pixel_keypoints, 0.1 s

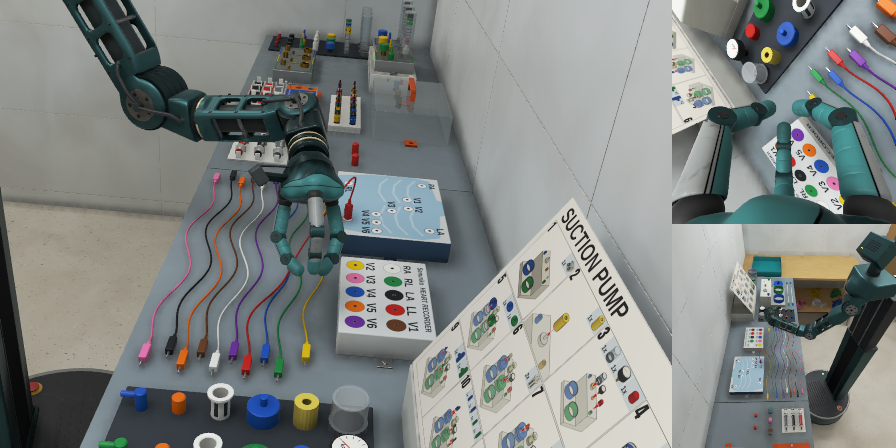R -34 58 1029, 2 99 -11, -18 11 98, 23, tips 0 -20 152, 17 10 152, -17 10 152. Base. Camera 705, 9 -87 -48

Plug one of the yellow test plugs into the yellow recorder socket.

R473456510476578508472580512t500500500i500500500m500500500 B500500500
